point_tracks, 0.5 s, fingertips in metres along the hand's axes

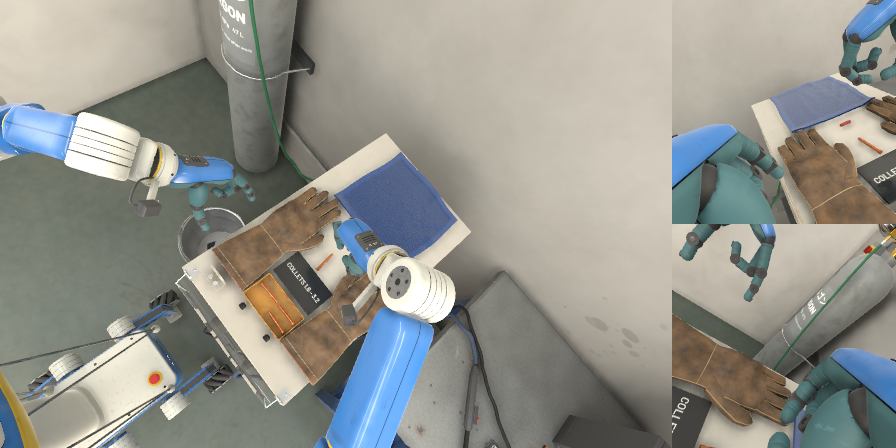R 12 54 641, -22 31 92, -34 -91 23, 4, tips 18 32 105, 19 59 106, 6 43 73. L -197 -27 628, 8 62 78, -75 55 -36, 57, tips 15 2 125, 15 -96 126, 6 -44 74. Base. Camera 728, 22 -31 -92
0: (360.4, 233.7, 0.530)
1: (343.9, 257.9, 0.638)
2: (339.5, 245.8, 0.644)
3 thumb: (0.018, 0.032, 0.105)
4 index: (0.019, 0.059, 0.106)
5 middle: (0.006, 0.043, 0.073)
10: (202.2, 157.8, 0.535)
11: (208.5, 220.0, 0.614)
12: (245.0, 197.3, 0.642)
13 thumb: (0.015, 0.002, 0.125)
14 index: (0.015, -0.096, 0.126)
15 middle: (0.006, -0.044, 0.074)
base: (0.000, 0.000, 0.000)

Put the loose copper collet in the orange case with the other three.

0: (353.0, 230.2, 0.591)
1: (341.8, 252.4, 0.701)
2: (332.9, 242.4, 0.703)
3 thumb: (0.017, 0.031, 0.106)
4 index: (0.017, 0.063, 0.108)
5 middle: (0.006, 0.044, 0.074)
10: (206.2, 168.4, 0.556)
11: (214.2, 229.5, 0.631)
12: (249.5, 206.9, 0.659)
14 index: (0.015, -0.096, 0.125)
